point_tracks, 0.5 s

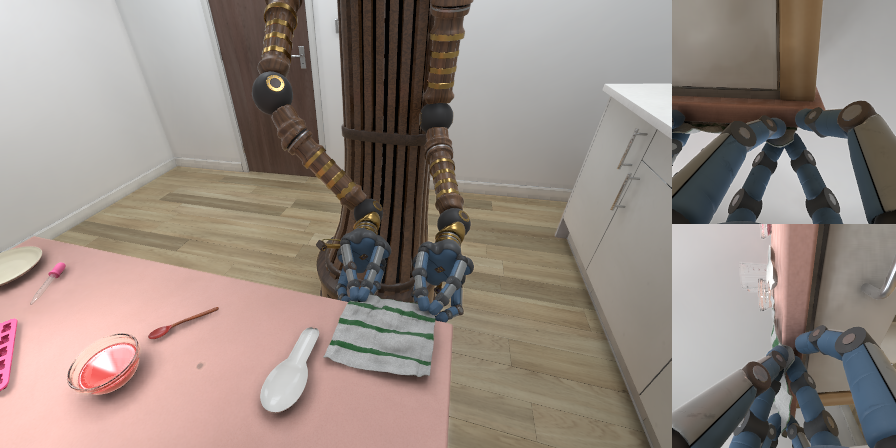R 48 150 680, -15 64 -76, 75 57 33, 0, tips 0 -7 182, 30 0 179, 2 12 183, -12 0 184. L 187 166 637, -42 59 -69, 70 69 16, 24, tips 0 31 179, 12 1 181, -1 -13 181, -10 1 181. Camera 1309, -7 -82 -56
0: (362.4, 253.3, 0.771)
1: (354.2, 290.8, 0.676)
2: (361.0, 295.5, 0.683)
3: (0.000, -0.007, 0.182)
4: (0.030, 0.000, 0.179)
5: (0.002, 0.012, 0.183)
6: (-0.012, 0.000, 0.184)
10: (440.5, 265.2, 0.719)
11: (435.8, 313.1, 0.640)
12: (421.4, 298.8, 0.633)
13: (0.000, 0.031, 0.179)
14: (0.012, 0.001, 0.181)
15: (-0.001, -0.013, 0.181)
16: (-0.010, 0.001, 0.181)

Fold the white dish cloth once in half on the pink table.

0: (362.4, 253.2, 0.771)
1: (354.2, 290.8, 0.677)
2: (361.0, 295.4, 0.683)
3: (0.000, 0.011, 0.172)
4: (0.012, 0.000, 0.171)
5: (0.000, -0.018, 0.168)
6: (0.016, 0.000, 0.167)
10: (440.3, 264.9, 0.720)
11: (431.9, 309.0, 0.639)
12: (425.0, 302.2, 0.635)
13: (0.000, 0.026, 0.179)
14: (0.004, 0.000, 0.181)
15: (0.000, -0.003, 0.181)
16: (-0.001, 0.000, 0.180)
